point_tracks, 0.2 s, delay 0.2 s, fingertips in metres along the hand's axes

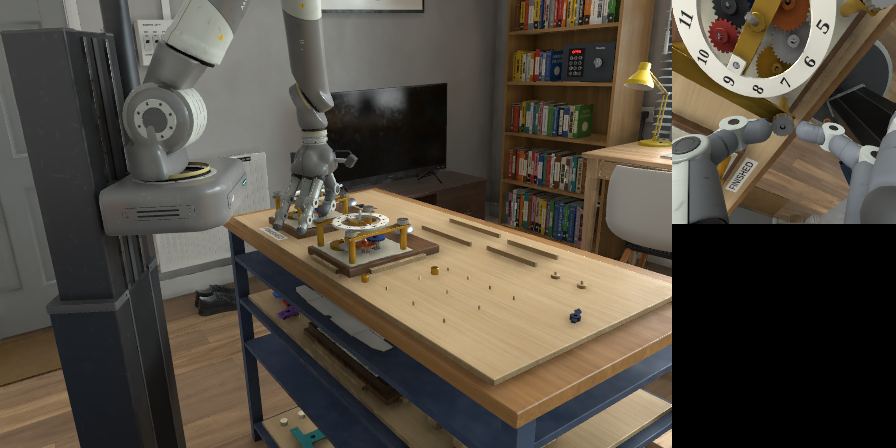R -40 -18 1248, 5 95 30, -49 28 -82, 25, tips 0 -25 158, 30 122 159, 0 23 160, -30 124 157. Base. Camera 461, -5 -95 -30
0: (315.0, 165.7, 1.213)
1: (322.9, 213.1, 1.267)
2: (313.2, 218.2, 1.230)
3 thumb: (0.000, -0.025, 0.158)
4 index: (0.030, 0.122, 0.159)
5 middle: (0.000, 0.023, 0.160)
6 ring: (-0.030, 0.124, 0.157)
base: (0.000, 0.000, 0.000)

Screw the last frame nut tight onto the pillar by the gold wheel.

0: (315.0, 165.7, 1.212)
1: (322.3, 213.7, 1.262)
2: (313.9, 217.6, 1.234)
3 thumb: (0.000, -0.022, 0.158)
4 index: (0.030, 0.125, 0.157)
5 middle: (0.000, 0.016, 0.160)
6 ring: (-0.030, 0.125, 0.158)
